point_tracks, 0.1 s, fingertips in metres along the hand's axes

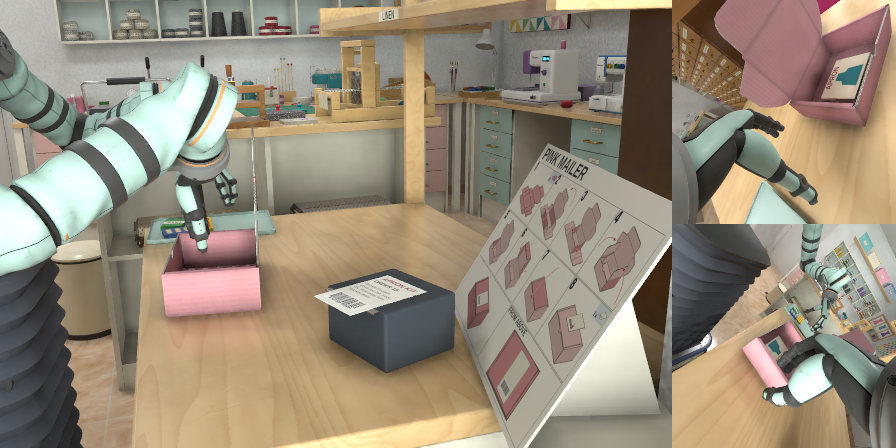R -171 15 814, 9 93 36, -32 -32 89, 34, tips 13 16 105, 17 63 105, 3 63 105. L -241 -46 1205, 3 97 26, -93 -6 36, 81, tips 12 9 104, 17 -88 105, 3 -88 105. Base. Camera 1142, -3 -97 -26
0: (181.9, 142.0, 0.771)
1: (201.4, 242.6, 0.790)
2: (195.6, 228.2, 0.838)
3 thumb: (0.013, 0.016, 0.105)
4 index: (0.017, 0.063, 0.105)
5 middle: (0.003, 0.063, 0.105)
10: (199.4, 133.5, 1.174)
11: (181.8, 197.0, 1.223)
12: (228.6, 199.7, 1.187)
13 thumb: (0.012, 0.009, 0.104)
14 index: (0.017, -0.088, 0.105)
15 middle: (0.003, -0.088, 0.105)
base: (0.000, 0.000, 0.000)

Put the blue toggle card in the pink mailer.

0: (182.0, 142.0, 0.771)
1: (201.4, 242.7, 0.790)
2: (195.6, 228.2, 0.838)
10: (193.6, 134.3, 1.198)
11: (179.4, 195.6, 1.254)
12: (220.0, 200.1, 1.205)
